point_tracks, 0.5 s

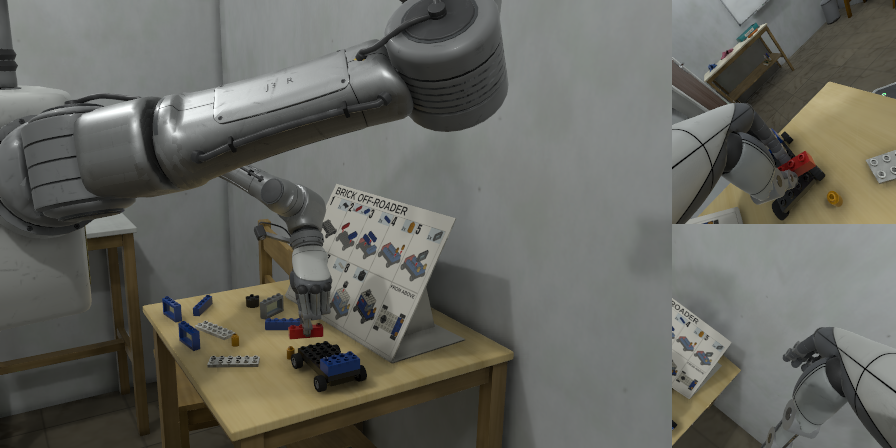R 133 -214 945, 0 97 25, 81 -15 57, 104, tips 9 -10 133, 25 112 135, 7 113 135, -11 113 131. L -55 191 1209, 1 97 23, -24 -22 95, 2, tips 16 -37 133, 18 -62 135, 7 -49 67, -11 -47 60. Base. Camera 566, 0 -97 -25
0: (429.1, -10.6, 0.915)
1: (394.0, 77.3, 0.909)
2: (455.8, 75.8, 0.980)
3: (0.009, -0.010, 0.133)
4: (0.025, 0.112, 0.135)
5: (0.007, 0.113, 0.135)
6: (-0.011, 0.113, 0.131)
10: (304.4, 263.7, 1.182)
11: (304.5, 323.3, 1.219)
12: (306.8, 327.6, 1.198)
13: (0.016, -0.037, 0.133)
14: (0.018, -0.062, 0.135)
15: (0.007, -0.049, 0.067)
16: (-0.011, -0.047, 0.060)
base: (0.000, 0.000, 0.000)

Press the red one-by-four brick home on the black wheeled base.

0: (428.9, -10.6, 0.915)
1: (393.8, 77.2, 0.909)
2: (455.6, 75.7, 0.980)
10: (311.3, 269.3, 1.200)
11: (310.6, 328.3, 1.235)
12: (315.4, 331.8, 1.218)
13: (0.021, -0.077, 0.113)
14: (0.026, -0.023, 0.111)
